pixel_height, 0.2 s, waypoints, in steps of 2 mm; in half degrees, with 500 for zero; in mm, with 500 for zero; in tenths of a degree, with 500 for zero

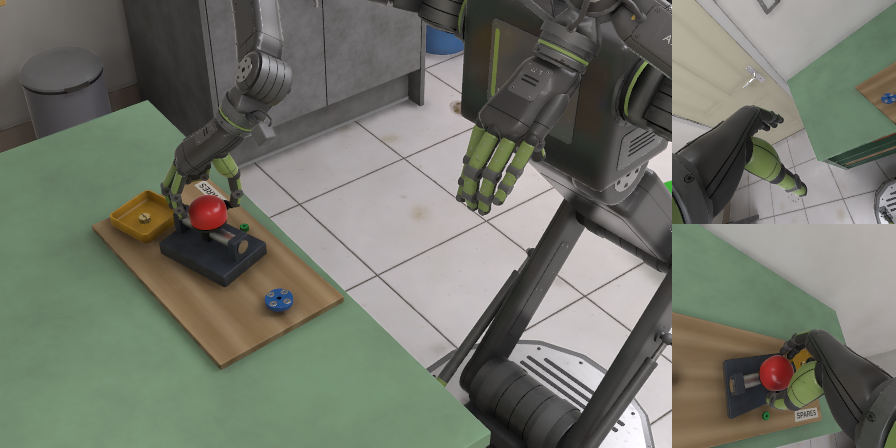R -225 915 1173, 0 100 0, -98 0 -22, 65, tips 15 6 125, 24 87 125, 6 87 125, -10 40 66, -21 39 59. L 167 663 892, 0 100 0, 76 0 65, 96, tips 15 12 123, 21 -106 124, 4 -106 125, -13 -107 122, -28 -104 102. Base. Camera 1847, -2 63 77, 100 3 0

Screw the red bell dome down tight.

R206205463500419500499t500500500i500500500m500500501r500500500l500500499 L502173592500500500500 B499500500
